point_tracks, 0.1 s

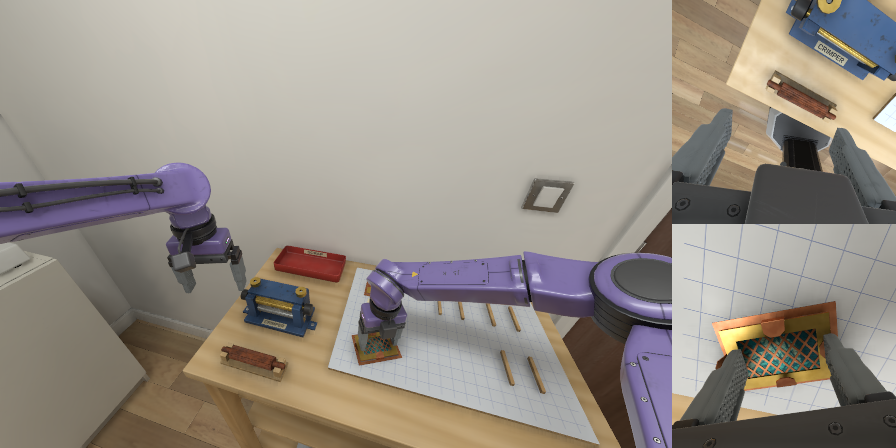R 106 294 619, -2 84 54, 98 -8 16, 72. L -249 122 508, 0 84 54, 100 -3 5, 94. Base. Camera 1472, 0 -84 -54
0: (383.0, 308.3, 0.555)
1: (359.3, 342.2, 0.612)
2: (394.3, 336.7, 0.627)
10: (197.3, 234.7, 0.443)
11: (242.8, 280.9, 0.511)
12: (186.4, 283.4, 0.505)
base: (0.000, 0.000, 0.000)

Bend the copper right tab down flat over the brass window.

0: (378.8, 301.5, 0.540)
1: (356.1, 337.3, 0.598)
2: (392.2, 331.4, 0.611)
10: (198.5, 234.2, 0.445)
11: (243.6, 280.4, 0.513)
12: (187.3, 282.9, 0.507)
